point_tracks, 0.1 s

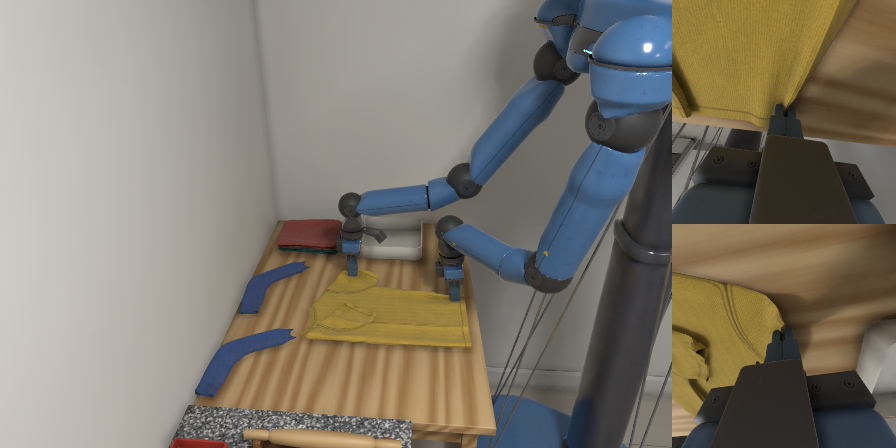R 51 143 1606, 3 88 48, 12 -48 87, 4. L 339 203 1502, 17 85 50, 11 -52 85, 4. Base. Camera 937, -5 -88 -48
0: (351.1, 236.0, 1.548)
1: (351.5, 272.3, 1.595)
2: (352.3, 267.8, 1.617)
10: (451.4, 260.2, 1.442)
11: (453.7, 291.8, 1.512)
12: (454.4, 297.2, 1.492)
base: (0.000, 0.000, 0.000)

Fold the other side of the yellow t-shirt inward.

0: (351.7, 231.7, 1.530)
1: (351.4, 268.6, 1.578)
2: (352.2, 263.7, 1.601)
10: (452.4, 260.0, 1.433)
11: (454.3, 290.4, 1.507)
12: (454.9, 296.4, 1.487)
